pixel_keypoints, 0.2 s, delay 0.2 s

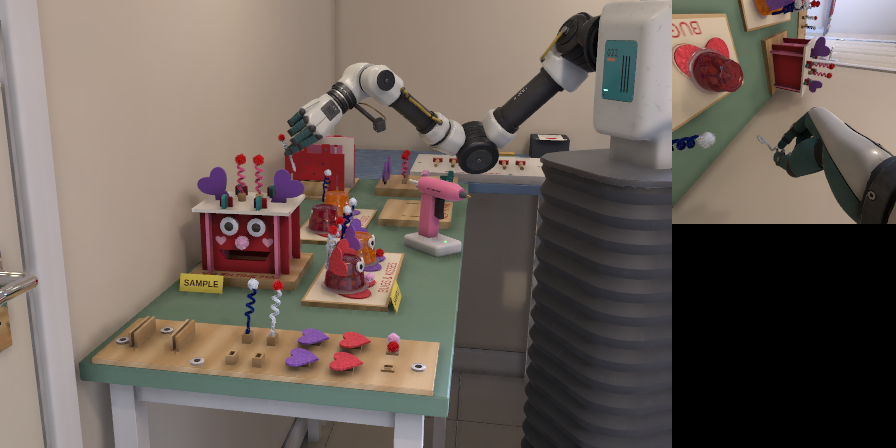R -98 -162 1567, -77 54 34, -14 37 -92, 0, tips 15 36 124, 16 57 125, 6 45 65, -10 41 58, -22 41 53. Base. Camera 434, 0 -96 -27

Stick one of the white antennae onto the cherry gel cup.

R524413489471440466472448468t502512496i502487496m500500498r500501498l500501498 B500500500
